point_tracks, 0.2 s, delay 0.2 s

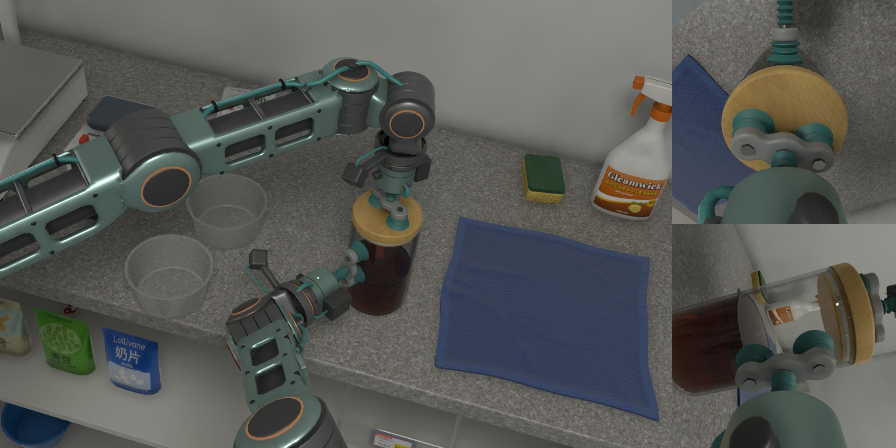R 32 55 1253, 71 -45 54, 9 -70 -71, 0. L 74 -15 1231, -8 70 71, -49 -65 58, 40. Camera 1981, 8 -70 -71
0: (296.0, 302.5, 1.189)
1: (356.5, 265.6, 1.260)
2: (358.0, 256.3, 1.246)
10: (398.8, 147.8, 1.146)
11: (376.3, 199.0, 1.248)
12: (398.6, 226.1, 1.213)

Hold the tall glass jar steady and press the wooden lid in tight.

0: (295.9, 302.8, 1.189)
1: (356.4, 265.6, 1.260)
2: (357.8, 256.3, 1.246)
10: (396.8, 159.8, 1.162)
11: (374.7, 209.4, 1.264)
12: (396.7, 236.4, 1.229)
